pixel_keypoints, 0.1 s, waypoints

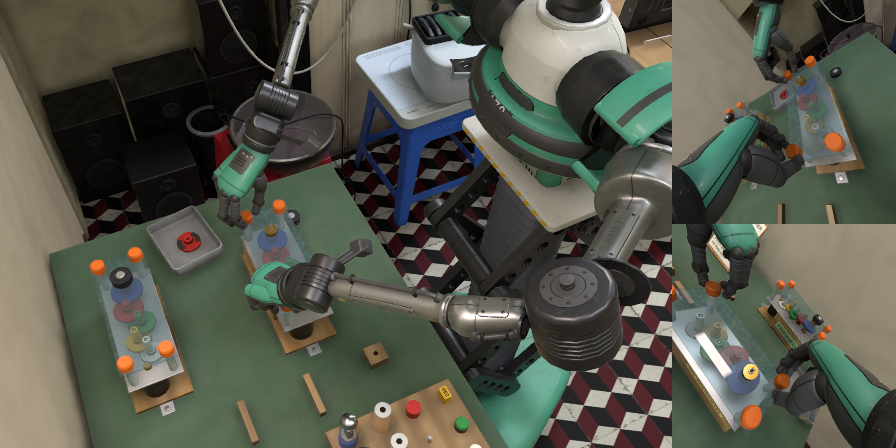R -161 -17 1233, 0 64 77, -68 56 -47, 23, tips 15 29 124, 23 66 126, 6 68 125, -10 40 65, -21 39 59. L -89 138 1108, -3 64 76, 69 57 -45, 12, tips 33 -35 122, 19 -70 127, 6 -53 122, -10 -43 56, -22 -42 51. Base. Camera 1085, 0 -63 -77

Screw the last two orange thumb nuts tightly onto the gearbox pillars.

R404416500417479497406491503t501514496i499491498m500493498r500500498l500500498 L444555500450627503443615498t485487496i502519495m500499500r500500500l501501501 B500500499
